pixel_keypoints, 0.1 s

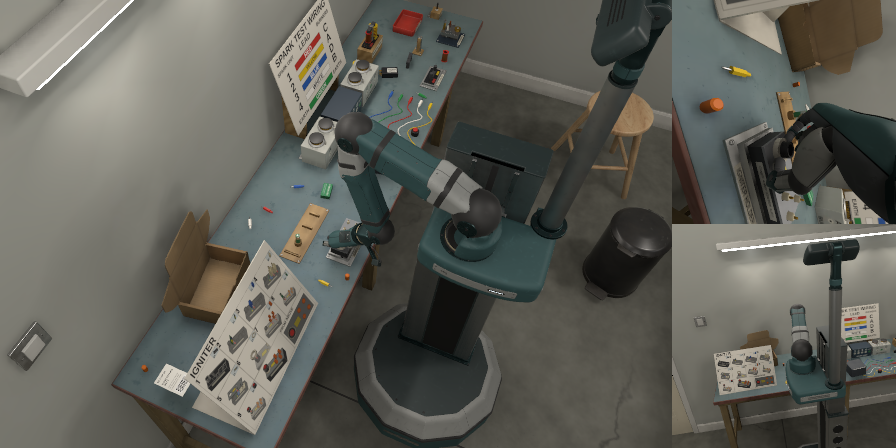R 15 63 1870, 1 14 99, -100 -2 1, 15, tips 16 25 107, 18 65 108, 6 43 64. Base. Camera 1614, 0 -57 -82

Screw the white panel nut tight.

R503516503507530501501529501t502512495i503485493m500501499 B500500500
